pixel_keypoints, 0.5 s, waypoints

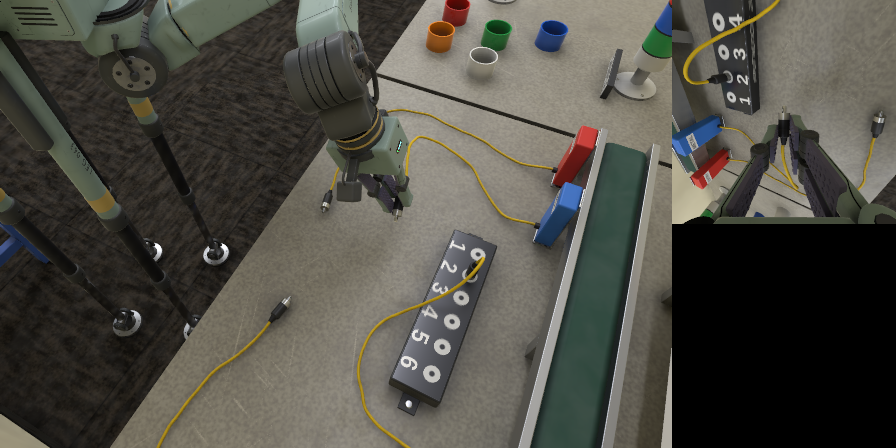R 89 -42 665, 41 47 79, -86 -11 51, 14. Camera 634, -1 -55 -83

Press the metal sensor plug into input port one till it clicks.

R534417488595470461586462459
